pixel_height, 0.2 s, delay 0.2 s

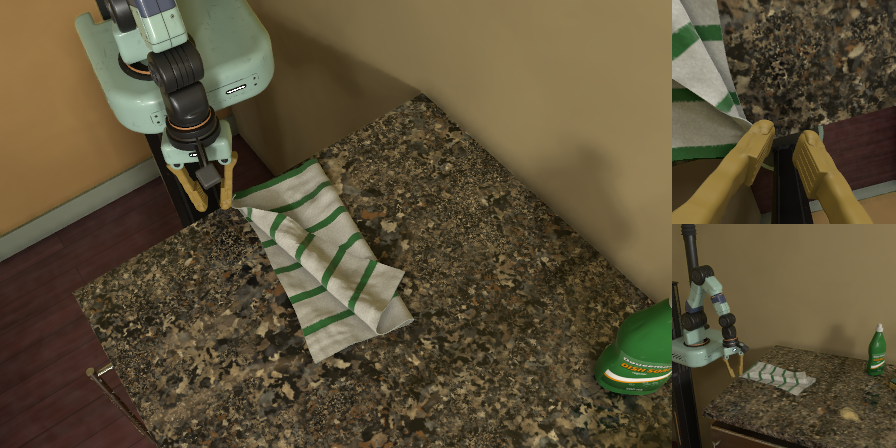R -213 792 580, 2 99 -15, -100 1 -8, 18. Camera 827, -4 83 56, 100 5 0

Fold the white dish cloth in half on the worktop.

R234177085494486499504
